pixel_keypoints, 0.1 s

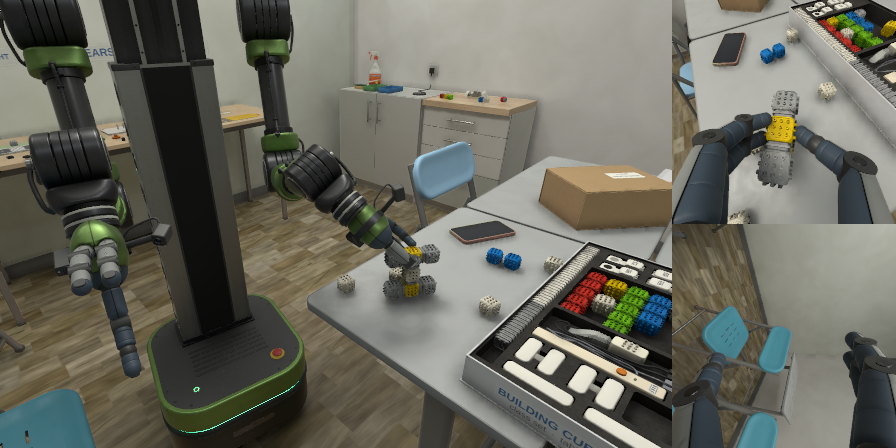R -226 104 392, 52 59 -62, 12 -76 -63, 126, tips 0 -75 146, 12 74 147, -12 74 147. L 138 55 709, 71 46 54, 26 53 -80, 24, tips 0 19 142, 12 -21 146, -12 -24 146. Base. Camera 1226, -2 -89 -45

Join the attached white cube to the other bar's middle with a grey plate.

R265539500296706500261578500t500500500i500500500m500500500 L531504504576554513570540496t500474487i500524491m500527490 B500500500
